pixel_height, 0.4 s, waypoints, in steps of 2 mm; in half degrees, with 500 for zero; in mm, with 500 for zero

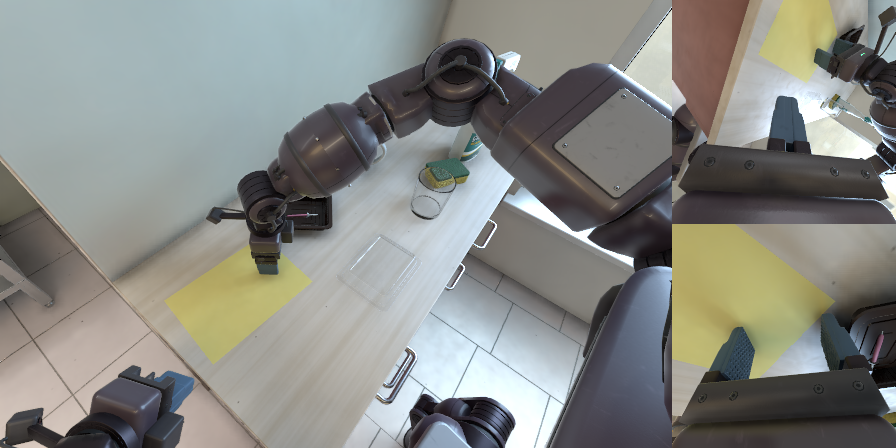R -89 568 392, 0 100 7, -2 -7 100, 76. L -164 456 105, 18 71 69, 18 -71 68, 0. Camera 1441, 6 76 64, 100 -8 0

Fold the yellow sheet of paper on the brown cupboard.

R269248444501501501493 L173385492
